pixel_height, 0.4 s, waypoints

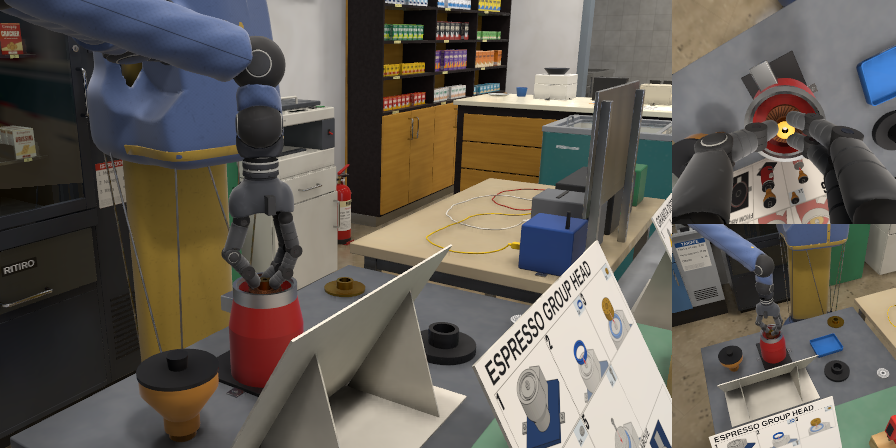R -126 401 1068, 0 100 1, 90 0 44, 10, tips 0 -19 175, 15 12 177, -15 15 177. Base. Camera 588, 0 28 96, 100 0 0

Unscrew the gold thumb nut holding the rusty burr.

R264275189500415500491t500537478i500470484m500468484 B500500500
